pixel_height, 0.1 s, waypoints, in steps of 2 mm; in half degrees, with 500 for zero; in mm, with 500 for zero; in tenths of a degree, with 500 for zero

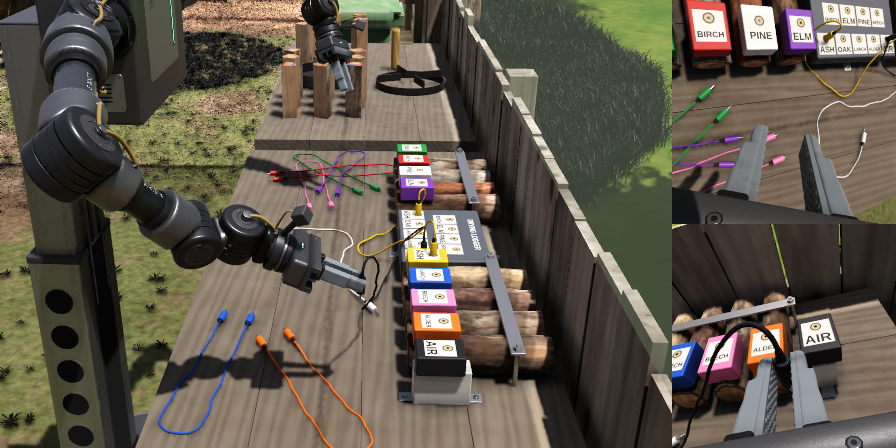R 32 647 1191, 91 42 4, 2 3 -100, 13. L 23 555 2040, 31 85 -43, -38 -31 -87, 27. Base. Camera 1701, 0 42 91, 100 0 0

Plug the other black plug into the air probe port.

R364290524498506494487 L345086573 B500500500
